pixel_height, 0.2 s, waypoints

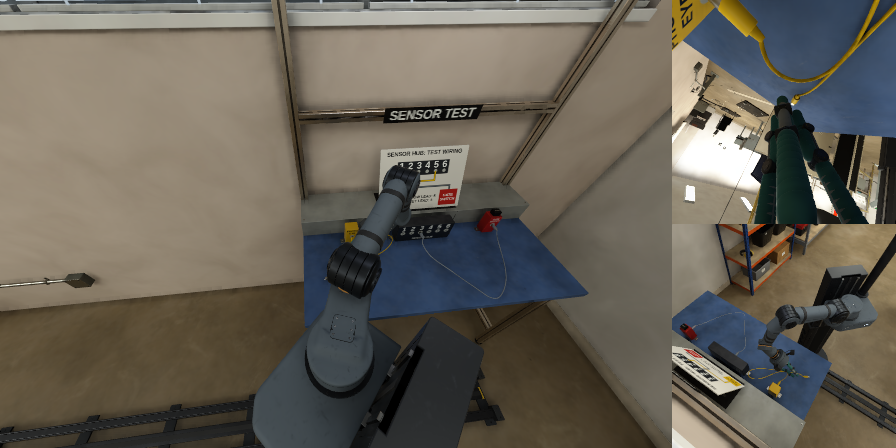R 37 811 567, -69 71 -16, 72 70 0, 20. Base. Camera 892, 0 73 68, 100 0 0

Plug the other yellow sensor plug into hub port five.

R342258069507476502500
